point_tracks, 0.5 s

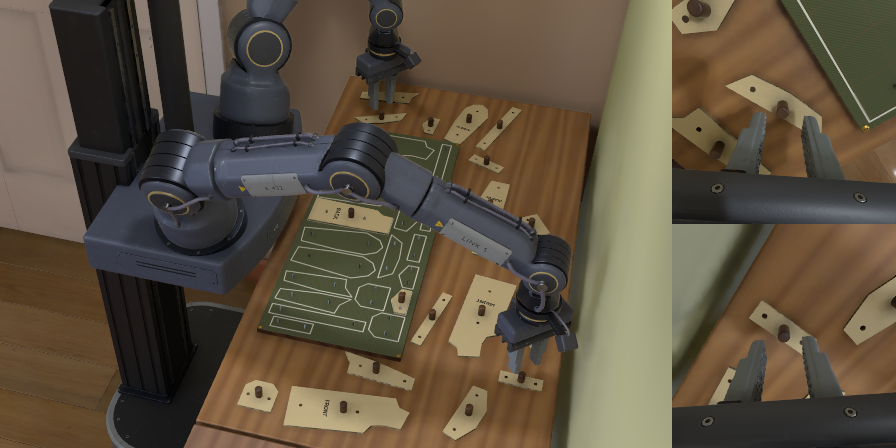R 307 221 1575, -1 72 69, -90 29 -31, 30. L 98 -268 2099, -1 73 68, -82 38 -42, 30. Base. Camera 1294, 0 -73 -68
0: (535.1, 310.5, 1.492)
1: (537.2, 354.5, 1.583)
2: (511.2, 364.8, 1.567)
10: (382.8, 51.6, 2.018)
11: (371.2, 102.8, 2.089)
12: (389.7, 95.2, 2.110)
base: (0.000, 0.000, 0.000)

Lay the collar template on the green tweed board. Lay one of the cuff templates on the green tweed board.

0: (534.7, 312.3, 1.496)
1: (537.3, 356.5, 1.586)
2: (511.3, 366.9, 1.570)
10: (382.6, 53.3, 2.020)
11: (371.1, 104.3, 2.092)
12: (389.6, 96.7, 2.113)
